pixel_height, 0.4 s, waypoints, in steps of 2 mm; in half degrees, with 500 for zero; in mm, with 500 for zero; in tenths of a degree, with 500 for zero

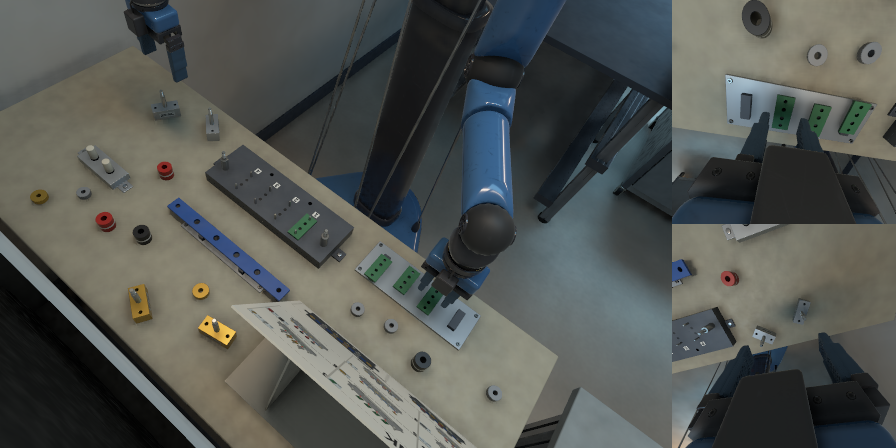R -269 606 746, 0 100 0, -72 0 69, 94. L 285 729 331, 0 100 0, -79 -1 62, 41. Base. Camera 1588, 11 84 53, 99 -13 0

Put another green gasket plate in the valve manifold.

R163059491 L431297415499501500500 B500500500
